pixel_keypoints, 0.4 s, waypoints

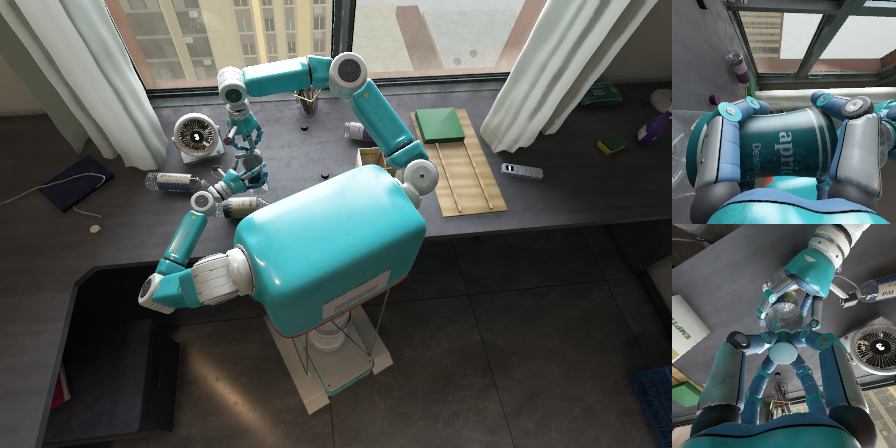R -261 -236 1126, -1 50 87, -49 -76 43, 23, tips 0 -19 123, 18 0 123, 0 17 122, -19 0 123. L -250 -190 1229, 74 -61 27, -50 -78 -38, 64, tips 0 46 122, 29 0 121, 0 -32 122, -44 0 122. Base. Camera 1930, 4 -50 -87

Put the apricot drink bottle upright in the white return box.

R404335500413386502411375498t500529481i464497473m500467475r536497473 L393444500417399503428423497t499486498i494507499m492506498r522505495 B500500500
